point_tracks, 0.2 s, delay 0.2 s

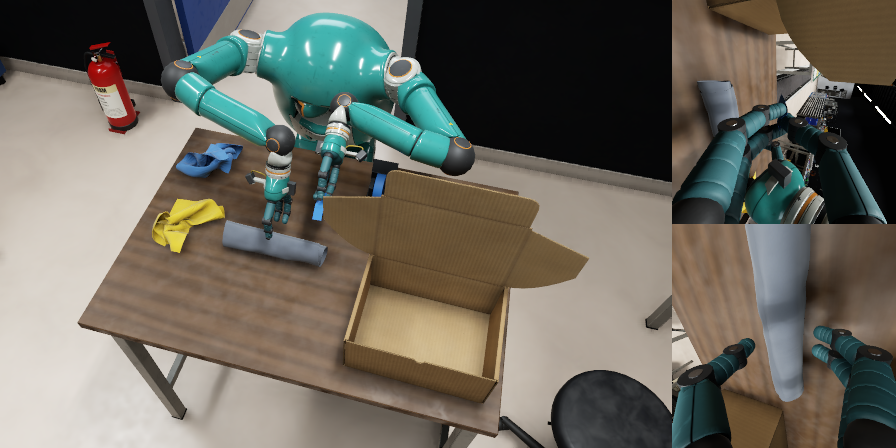R -155 3 1374, -10 84 54, 28 -49 82, 64, tips 0 -41 145, 12 40 146, -12 40 147. L -35 -70 1288, -24 94 -23, -13 -27 -95, 0, tips 0 2 145, 12 -6 147, -12 -2 146. Base. Camera 1184, 1 -60 -80
0: (276.4, 182.8, 1.309)
1: (267.9, 232.5, 1.339)
2: (280.3, 216.1, 1.409)
3: (0.000, -0.041, 0.145)
4: (0.012, 0.040, 0.146)
5: (-0.012, 0.040, 0.147)
10: (332.6, 147.8, 1.316)
11: (319.8, 192.2, 1.278)
12: (321.1, 194.9, 1.297)
13: (0.000, 0.002, 0.145)
14: (0.012, -0.006, 0.147)
15: (-0.012, -0.002, 0.146)
base: (0.000, 0.000, 0.000)

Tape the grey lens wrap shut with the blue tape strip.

0: (274.9, 187.3, 1.307)
1: (266.0, 237.3, 1.334)
2: (278.5, 221.0, 1.404)
3: (0.000, -0.042, 0.145)
4: (0.012, 0.041, 0.146)
5: (-0.012, 0.041, 0.147)
10: (332.5, 147.7, 1.316)
11: (319.8, 192.1, 1.278)
12: (321.1, 194.8, 1.298)
13: (0.000, -0.012, 0.138)
14: (0.012, 0.007, 0.142)
15: (-0.012, 0.007, 0.142)
